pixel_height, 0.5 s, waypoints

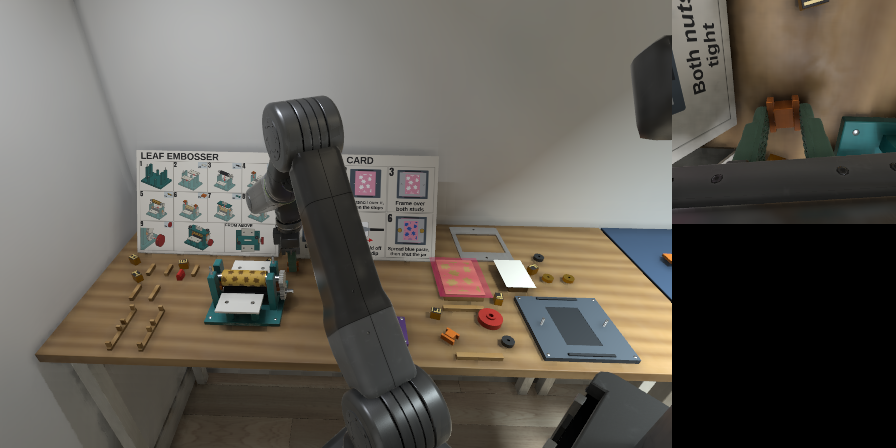R -119 671 804, 0 100 0, 10 0 -100, 28. Base. Camera 693, 0 56 83, 100 0 0

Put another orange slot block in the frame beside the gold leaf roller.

R284234126500451500490 B500500500
